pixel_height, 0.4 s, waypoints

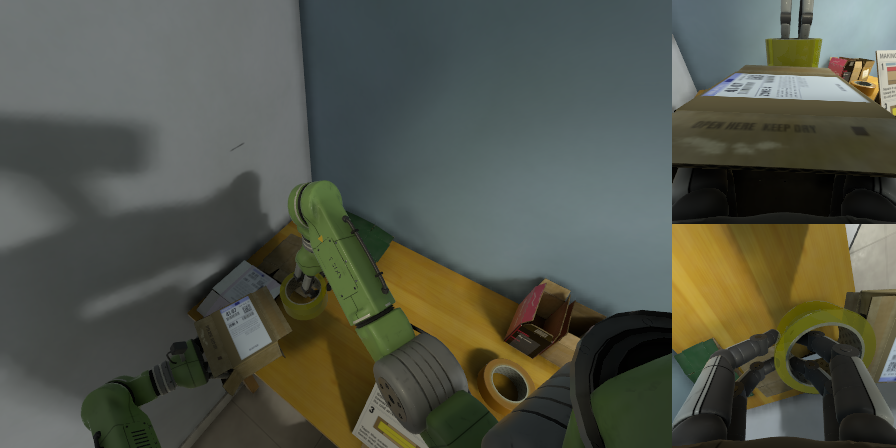R -37 611 386, -1 100 1, -84 0 -54, 11, tips 18 -12 145, 18 15 146, -18 13 145, -18 -13 146. L -212 686 288, 81 16 56, 57 0 -82, 106, tips 18 62 149, 18 -59 152, -18 -60 152, -18 62 151. Base. Camera 833, 0 73 69, 100 0 0

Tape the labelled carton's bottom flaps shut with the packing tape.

R313291218499500499489t499529483i502457470m502458468r502540474 L242337147500500500521t500530487i500448468m500449469r500549469 B500500500
